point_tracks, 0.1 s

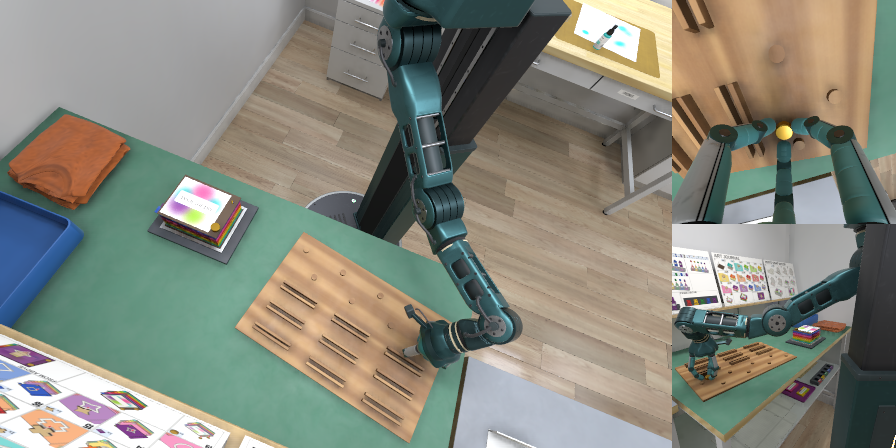R 206 302 829, -15 43 89, 95 -18 25, 24, tips 0 -20 153, 17 10 153, -18 10 153. Base. Camera 863, 15 -43 -89
0: (440.9, 341.3, 0.723)
1: (411.8, 349.9, 0.824)
2: (427.8, 345.1, 0.835)
3: (0.000, -0.020, 0.153)
4: (0.017, 0.010, 0.153)
5: (-0.018, 0.010, 0.153)
base: (0.000, 0.000, 0.000)

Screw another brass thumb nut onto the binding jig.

0: (440.3, 341.4, 0.726)
1: (415.0, 348.9, 0.830)
2: (423.8, 346.3, 0.836)
3: (0.000, -0.015, 0.153)
4: (0.012, 0.007, 0.153)
5: (-0.013, 0.007, 0.153)
